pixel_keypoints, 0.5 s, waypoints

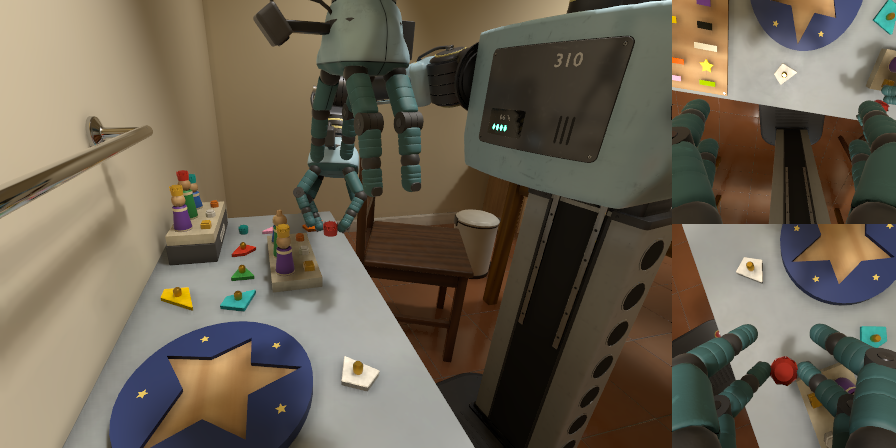R -11 -4 537, -7 99 -12, -99 -6 10, 40, tips 19 -28 131, 19 28 131, -19 19 133, -19 -19 133. L 21 -62 329, -2 92 39, -39 -37 84, 112, tips 19 66 131, 19 -66 131, -19 -66 131, -19 66 131. Base. Camera 368, 2 -92 -39

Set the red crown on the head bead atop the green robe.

R449358654463450662429448652t500501500i500499500m500496499r500504499 L526197501495388501555429501 B500500500
